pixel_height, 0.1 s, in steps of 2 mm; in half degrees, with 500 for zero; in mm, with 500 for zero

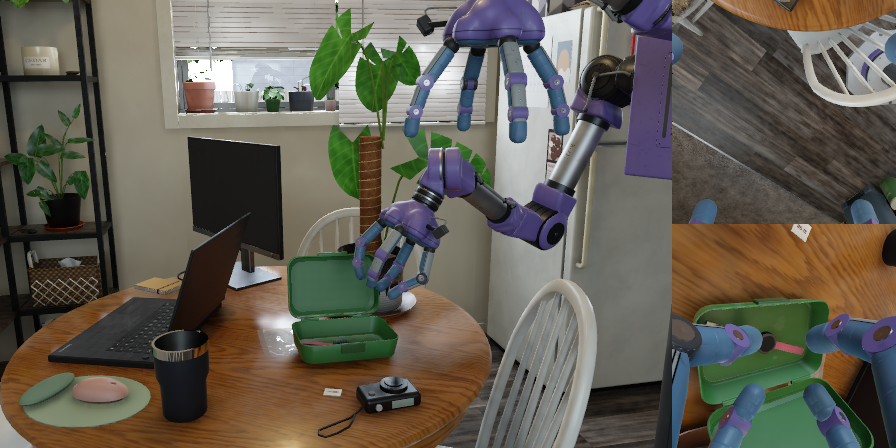R 83 376 1133, -52 83 -20, -79 -38 47, 56, tips 0 -38 179, 38 0 179, 0 38 179, -38 0 178. L 216 47 842, -1 100 0, -9 0 100, 195, tips 0 110 179, 110 0 179, 0 -110 179, -110 0 179. Camera 1299, 0 22 98, 100 1 0

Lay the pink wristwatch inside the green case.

R385276467499497501501t500500500i500500500m500500500r500500500 L486124626500500500500
